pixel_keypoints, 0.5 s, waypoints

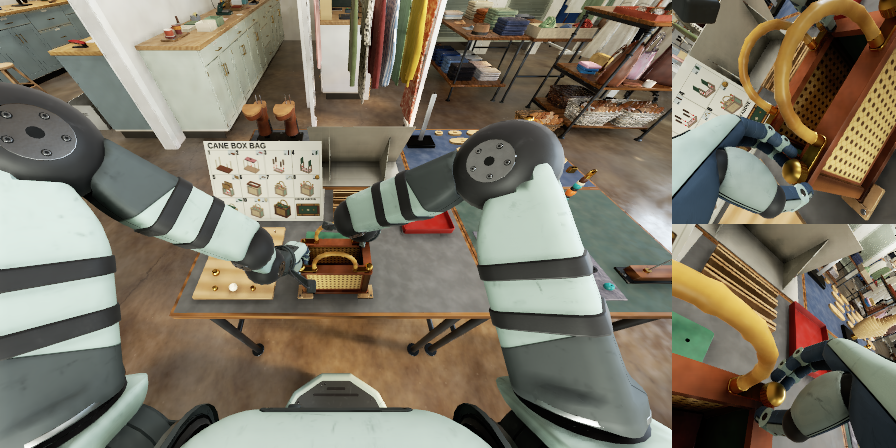R 88 45 658, 0 64 77, 48 -67 56, 27, tips 13 20 104, 20 59 105, 6 59 105, -9 34 55. L -94 115 600, 0 64 77, -24 75 -62, 27, tips 12 -20 104, 20 -59 105, 6 -59 105, -9 -34 55. Base. Head 0 50. Camera 680, 0 -64 -77

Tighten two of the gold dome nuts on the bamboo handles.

R532480501527529502529514499t500503499i500500500m500499499r500500500 L457524501464573504464554497t500497499i500501500m499502500r500500500 B500500500 E501500
